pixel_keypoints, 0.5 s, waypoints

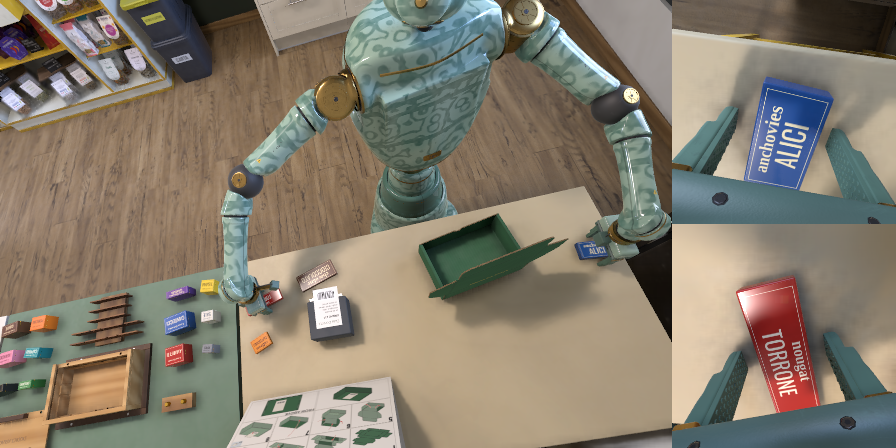R -236 254 1102, 18 39 90, 43 79 -43, 67. L 762 73 976, 18 38 91, 7 91 -40, 78. Base. Camera 1061, -19 -39 -90

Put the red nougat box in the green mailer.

R413602500426602494431624506 L782514500763552507754519494 B500500500
